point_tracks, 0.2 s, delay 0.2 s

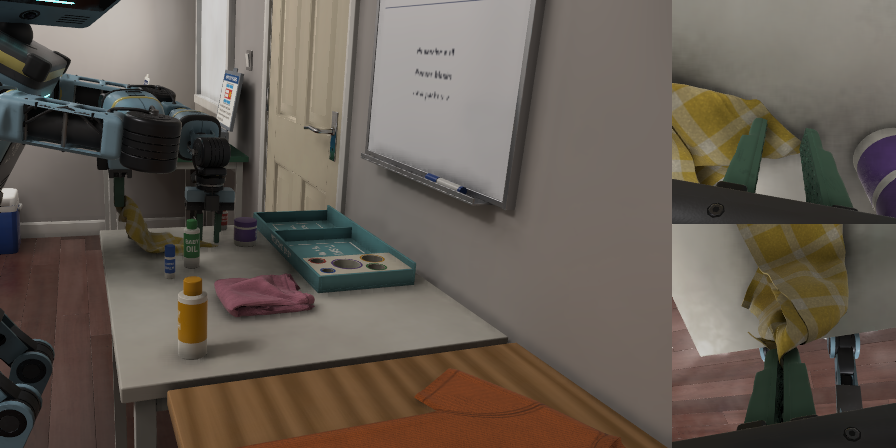R -491 -54 1400, -13 91 39, 36 41 -84, 2. L -310 33 1499, -9 97 24, 94 0 35, 29. Base. Camera 1248, 7 -96 -26
0: (117.9, 148.4, 1.354)
1: (117.7, 197.4, 1.410)
2: (118.3, 201.1, 1.391)
10: (209.0, 188.0, 1.470)
11: (217.2, 236.5, 1.507)
12: (196.8, 236.7, 1.490)
base: (0.000, 0.000, 0.000)

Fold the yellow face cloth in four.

0: (117.9, 148.3, 1.354)
1: (117.7, 197.6, 1.409)
2: (118.3, 200.9, 1.392)
10: (209.0, 190.4, 1.471)
11: (217.2, 238.7, 1.509)
12: (196.8, 238.9, 1.492)
